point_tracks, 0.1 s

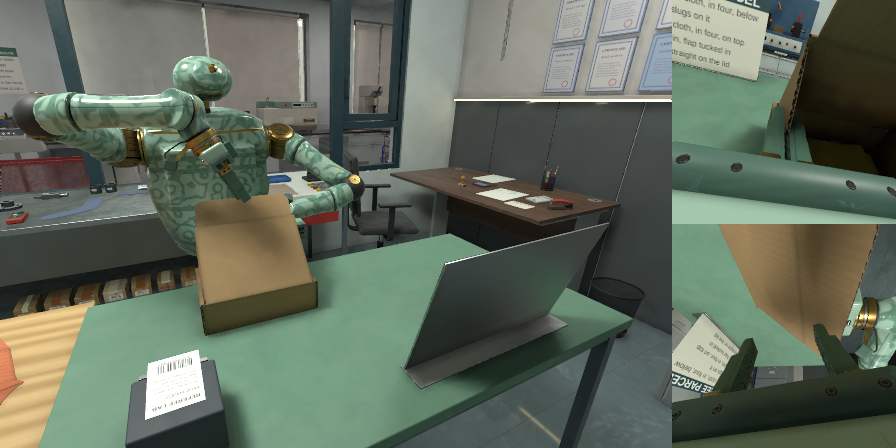R -216 -67 770, 48 79 37, -44 -15 89, 65. L -105 56 877, 42 40 -82, -91 12 -41, 2. Base. Camera 475, 1 -94 -34
0: (207.3, 147.8, 0.725)
1: (243.9, 195.3, 0.732)
2: (236.8, 192.5, 0.808)
10: (281.3, 226.0, 0.975)
11: (290.6, 245.2, 0.873)
12: (298.8, 243.9, 0.882)
base: (0.000, 0.000, 0.000)

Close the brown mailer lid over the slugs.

0: (209.5, 149.4, 0.730)
1: (245.3, 196.9, 0.737)
2: (238.4, 193.8, 0.813)
10: (281.5, 226.3, 0.975)
11: (291.0, 246.2, 0.874)
12: (298.5, 245.0, 0.882)
